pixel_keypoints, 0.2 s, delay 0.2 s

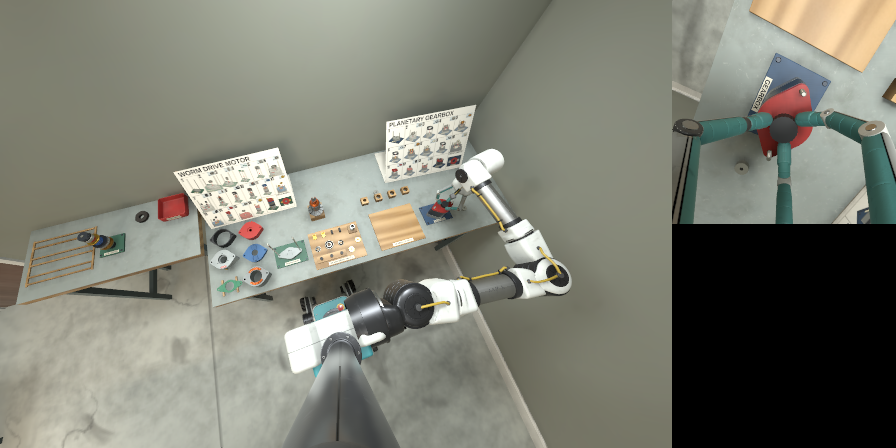R 488 -91 1000, 0 36 93, -22 -91 35, 28, tips 0 -21 200, 18 10 200, -17 10 200. Base. Camera 1012, -1 -36 -93

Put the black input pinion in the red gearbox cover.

R621448500608472503606463497t500508497i489494496m510493496 B500500500
